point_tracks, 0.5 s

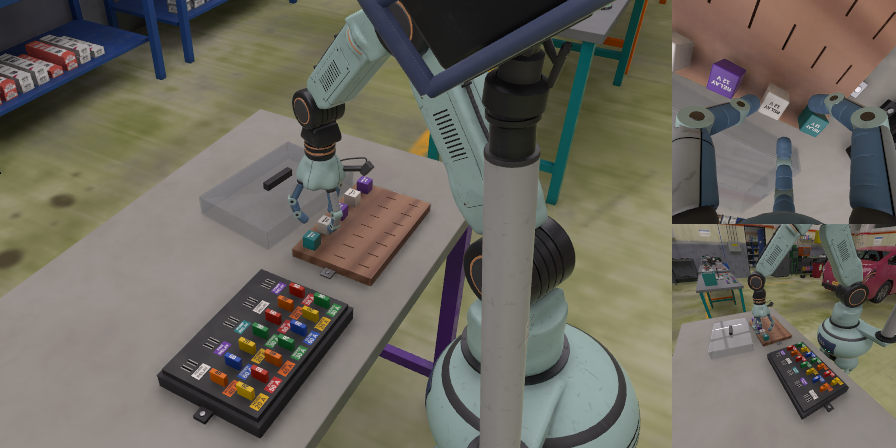R -28 -15 1378, 2 80 60, -50 53 -68, 56, tips 0 -36 147, 31 18 146, -31 18 147. Base. Camera 904, 0 -79 -62
0: (319.7, 165.5, 1.305)
1: (330.9, 206.0, 1.404)
2: (311.6, 225.4, 1.352)
3: (0.000, -0.036, 0.147)
4: (0.031, 0.018, 0.146)
5: (-0.031, 0.018, 0.147)
base: (0.000, 0.000, 0.000)

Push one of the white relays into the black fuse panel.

0: (320.1, 177.2, 1.322)
1: (331.1, 215.9, 1.421)
2: (312.0, 235.7, 1.369)
5: (-0.031, 0.019, 0.147)
